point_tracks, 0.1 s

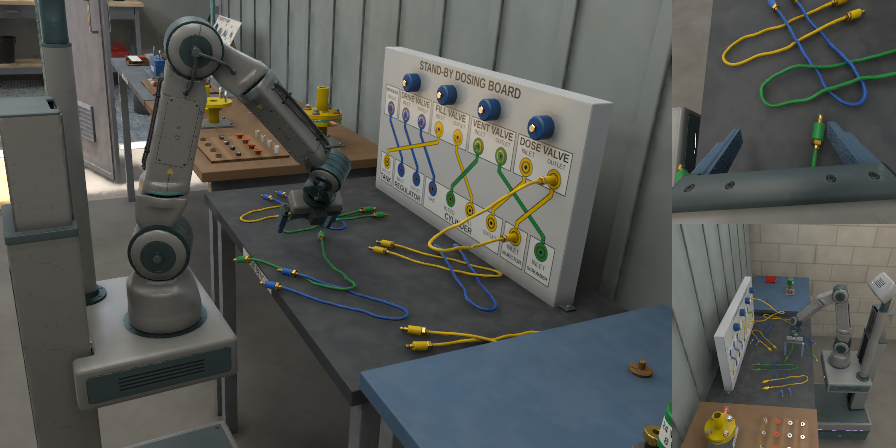R -73 2 1489, -27 49 83, 93 -8 35, 103. Base. Camera 604, 4 -93 -37
0: (316.1, 196.5, 1.389)
1: (277.2, 226.0, 1.468)
2: (328.5, 221.5, 1.511)
base: (0.000, 0.000, 0.000)

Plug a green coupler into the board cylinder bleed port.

0: (320.1, 201.1, 1.398)
1: (285.1, 227.3, 1.489)
2: (337.7, 225.8, 1.516)
